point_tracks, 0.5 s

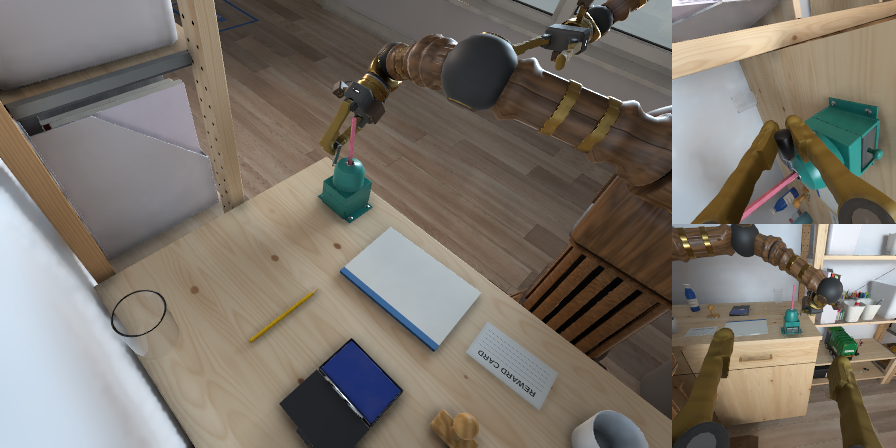R 426 -358 818, -81 50 -31, -56 -48 67, 100. L -12 -157 760, -62 79 0, 32 26 91, 6. Camera 596, 8 -64 -77
0: (569.2, 35.7, 0.856)
1: (561.5, 60.7, 0.778)
2: (510.2, 50.0, 0.858)
10: (366.4, 96.3, 0.760)
11: (331.2, 146.8, 0.772)
12: (326.7, 140.9, 0.748)

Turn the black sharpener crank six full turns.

0: (569.5, 35.8, 0.856)
1: (561.6, 60.7, 0.778)
2: (510.4, 49.9, 0.859)
10: (374.2, 105.1, 0.797)
11: (340.0, 152.6, 0.808)
12: (336.8, 148.6, 0.789)
